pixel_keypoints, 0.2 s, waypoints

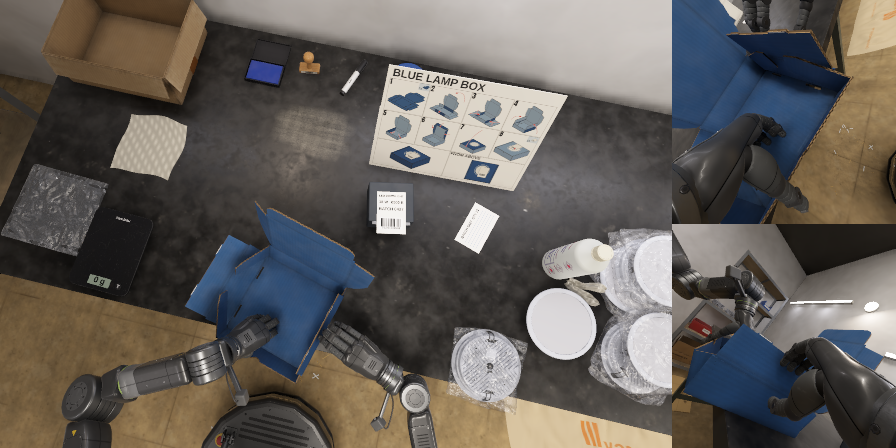R -11 285 984, -66 -30 69, -49 -51 -70, 50, tips 15 14 124, 21 80 125, 4 79 125, -13 80 122, -28 82 109. L -204 304 1046, -15 32 94, -79 53 -30, 96, tips 15 15 122, 21 -91 125, 4 -103 123, -13 -93 121, -27 -92 108. Base. Camera 1113, 0 -23 -97

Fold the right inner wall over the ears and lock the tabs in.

R531715500503681503487667498t500500500i499501500m500500500r500500500l500499500 L420669511404692510436657507t500480504i500505500m500504502r500502500l500500500
